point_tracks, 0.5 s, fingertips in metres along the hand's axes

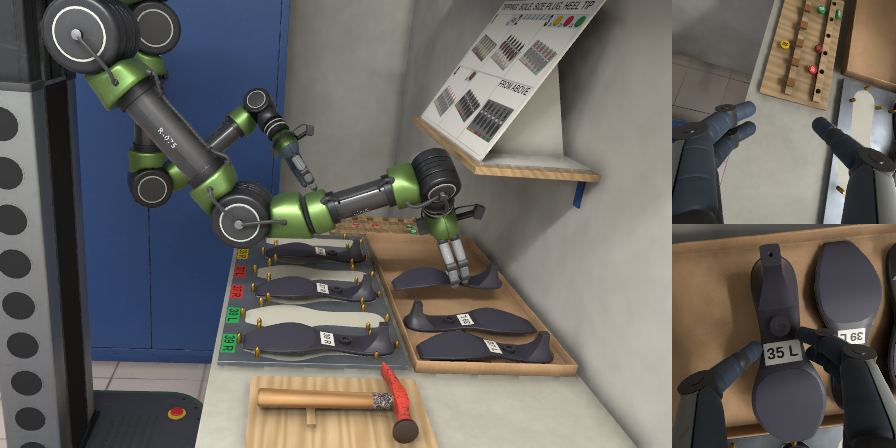R 235 99 1144, 30 91 30, 7 29 -95, 39, tips 0 -31 145, 12 20 147, -12 30 146. L -70 -109 1520, 49 80 34, 24 25 -94, 58, tips 0 39 146, 12 -37 147, -12 -37 147. Base. Camera 1321, 9 -94 -33
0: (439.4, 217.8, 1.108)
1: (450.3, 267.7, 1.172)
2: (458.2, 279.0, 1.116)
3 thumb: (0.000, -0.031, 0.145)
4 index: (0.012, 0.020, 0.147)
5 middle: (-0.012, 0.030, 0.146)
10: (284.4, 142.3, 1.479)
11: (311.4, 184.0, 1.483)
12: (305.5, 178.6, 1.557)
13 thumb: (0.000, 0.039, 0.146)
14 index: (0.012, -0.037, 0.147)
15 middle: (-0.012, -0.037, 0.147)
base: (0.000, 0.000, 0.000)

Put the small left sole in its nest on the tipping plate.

0: (399.1, 190.7, 1.148)
1: (412.2, 241.6, 1.205)
2: (416.6, 248.8, 1.163)
3 thumb: (0.000, -0.018, 0.142)
4 index: (0.012, 0.006, 0.142)
5 middle: (-0.012, 0.019, 0.144)
10: (284.5, 142.4, 1.479)
11: (311.5, 184.0, 1.483)
12: (305.6, 178.6, 1.557)
14 index: (0.012, -0.038, 0.147)
